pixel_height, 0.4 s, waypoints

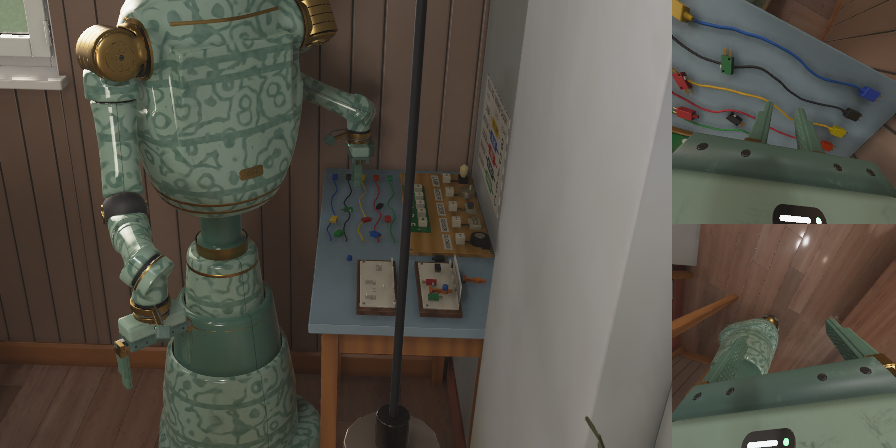R -310 910 1144, 0 100 0, -78 0 -62, 110. L 74 921 2007, 0 100 0, -14 0 99, 31. Base. Camera 972, 1 47 88, 100 -2 0

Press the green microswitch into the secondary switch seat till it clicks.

R157367062 L354183050 B500500500
